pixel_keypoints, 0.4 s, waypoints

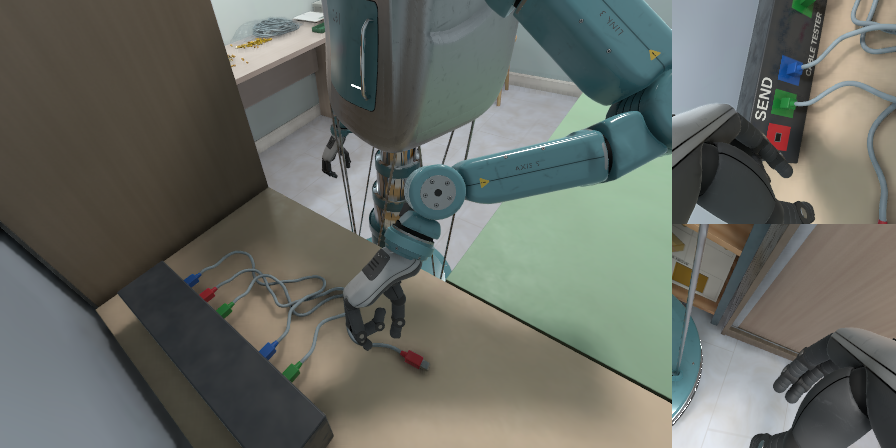R 18 -199 1224, 36 56 75, -82 57 -3, 43, tips 15 18 124, 21 76 125, 4 76 125. L 65 163 487, 23 91 35, 94 -30 18, 16, tips 15 -25 124, 15 -69 126, 6 -43 74. Base. Camera 1339, -10 -70 -70

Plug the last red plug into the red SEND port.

R492382500512410500496426500t500500500i500500500m500500500 L546589532580663555566692530t500500500i501500500m500500500
